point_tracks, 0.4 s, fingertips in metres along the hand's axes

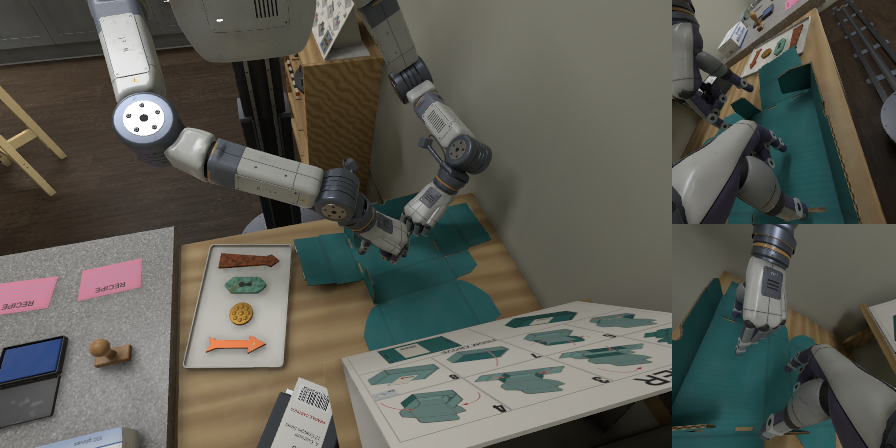R 103 59 777, -2 58 81, 100 7 -2, 51, tips 15 2 127, 15 93 126, 7 44 74, -10 40 66, -22 39 59. L 191 8 881, 2 57 82, 79 -51 34, 51, tips 14 1 125, 17 -86 128, 6 -44 74, -10 -40 66, -21 -39 59. Base. Camera 747, 2 -59 -81
0: (390.3, 217.3, 0.680)
1: (365.8, 248.8, 0.778)
2: (398.2, 251.1, 0.776)
3 thumb: (0.015, 0.002, 0.127)
4 index: (0.015, 0.093, 0.126)
5 middle: (0.007, 0.044, 0.074)
6 ring: (-0.010, 0.040, 0.066)
7 little: (-0.022, 0.039, 0.059)
10: (420.8, 195.9, 0.782)
11: (422.0, 219.1, 0.893)
12: (401.6, 233.7, 0.869)
13 thumb: (0.014, 0.001, 0.125)
14 index: (0.017, -0.086, 0.128)
15 middle: (0.006, -0.044, 0.074)
16 ring: (-0.010, -0.040, 0.066)
17 little: (-0.021, -0.039, 0.059)
base: (0.000, 0.000, 0.000)

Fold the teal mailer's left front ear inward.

0: (390.6, 203.3, 0.712)
1: (365.6, 235.7, 0.808)
2: (397.0, 237.1, 0.810)
3 thumb: (0.015, -0.002, 0.125)
4 index: (0.015, 0.091, 0.126)
5 middle: (0.006, 0.044, 0.074)
7 little: (-0.021, 0.039, 0.059)
10: (429.4, 164.3, 0.754)
11: (425.7, 189.1, 0.872)
12: (410.0, 211.5, 0.832)
13 thumb: (0.015, 0.007, 0.124)
14 index: (0.015, -0.100, 0.125)
